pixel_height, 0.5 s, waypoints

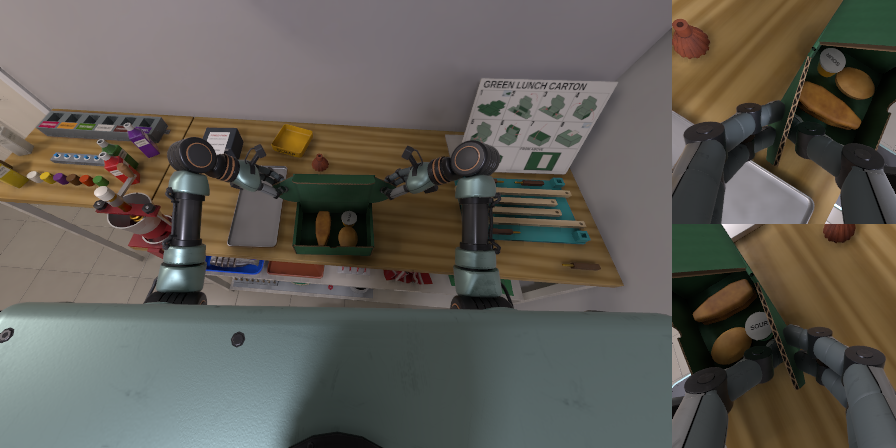R 138 545 387, -60 76 25, 49 10 86, 0, tips 0 -5 144, 12 7 146, -12 14 146. L -149 545 391, 60 77 23, 46 -10 -88, 0, tips 0 6 145, 12 -6 146, -12 -12 147. Base. Head 1 63. Camera 724, 0 89 45, 100 0 0

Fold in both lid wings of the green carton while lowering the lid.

R380191178493534508501t500513493i500490495m500485494 L286190178493465491500t500487493i500510495m500516494 B500500500 E501500
